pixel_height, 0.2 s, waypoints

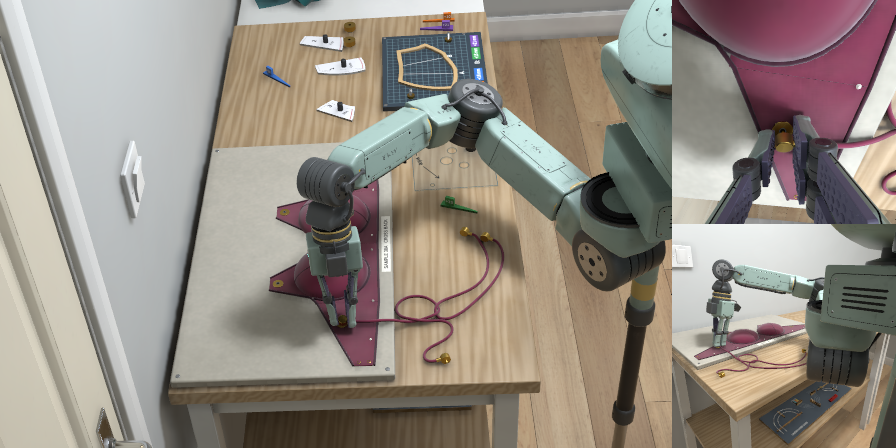R -95 1322 1315, 3 98 -20, 99 0 12, 15. Base. Camera 1366, -5 65 76, 100 8 0

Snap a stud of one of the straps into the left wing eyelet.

R341313042500500500497 B500500500
